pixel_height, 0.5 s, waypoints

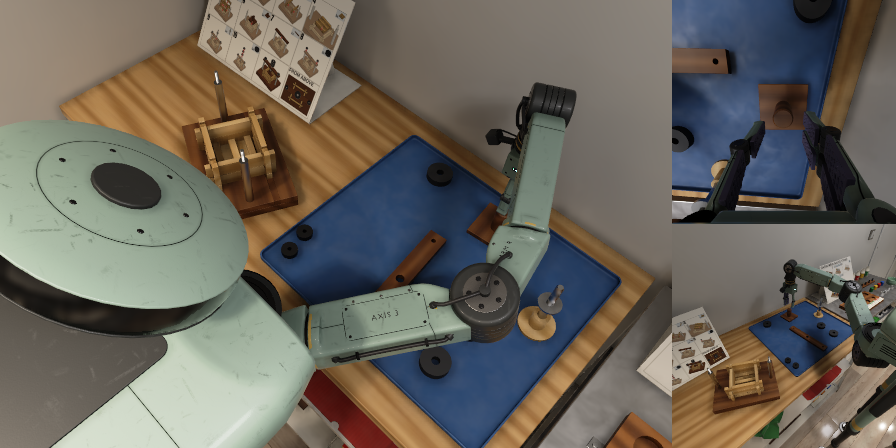R 365 929 720, 0 100 0, 63 0 78, 48. Base. Camera 1046, 2 82 57, 100 -2 0

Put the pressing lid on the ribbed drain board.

R504211071500500500500 B500500500
